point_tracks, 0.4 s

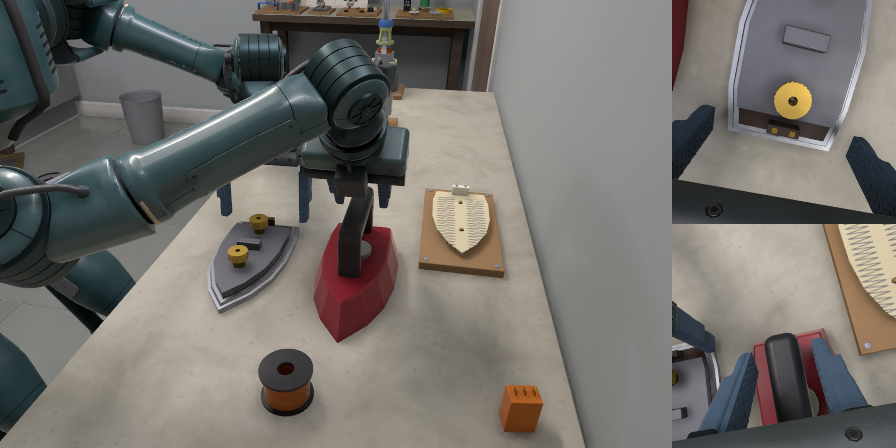R 33 -36 639, 11 42 90, 98 10 -17, 45. L -103 -21 735, -1 93 37, -98 -8 17, 106. Base. Camera 401, 0 -86 -51
0: (353.3, 140.2, 0.531)
1: (335.7, 191.8, 0.645)
2: (386.6, 196.6, 0.634)
10: (260.4, 125.9, 0.691)
11: (222.6, 205.5, 0.746)
12: (306.2, 212.2, 0.724)
base: (0.000, 0.000, 0.000)

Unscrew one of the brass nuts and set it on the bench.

0: (352.8, 124.0, 0.516)
1: (334.7, 179.7, 0.630)
2: (386.9, 184.5, 0.619)
10: (247.7, 134.1, 0.647)
11: (233.3, 213.8, 0.715)
12: (281.5, 217.8, 0.702)
